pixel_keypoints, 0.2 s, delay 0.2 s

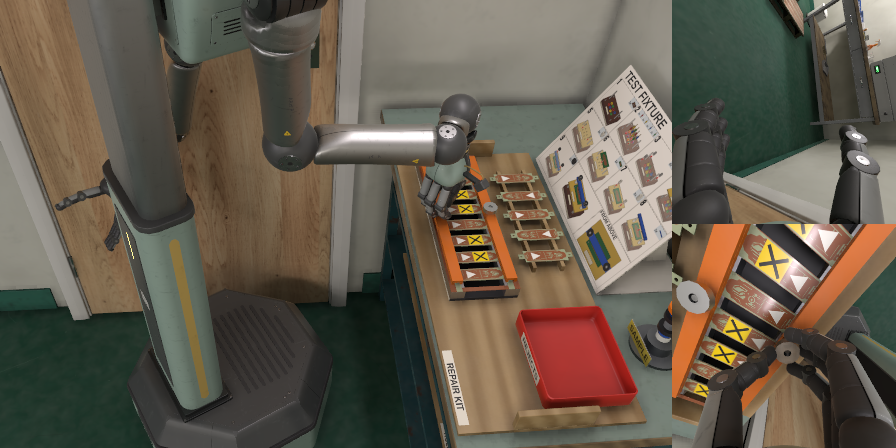R 224 -40 1438, -3 71 71, -73 47 -50, 23, tips 0 -17 145, 23 9 145, 0 24 148, -23 9 144. L -598 1 1644, -66 75 -10, -61 -60 -52, 126, tips 0 76 145, 23 -74 147, 0 -74 147, -23 -74 147. Base. Camera 1845, 3 -70 -71

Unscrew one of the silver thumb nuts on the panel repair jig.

R612407499611465499595479498t500500499i500501500m500501500r500502500 B500500500
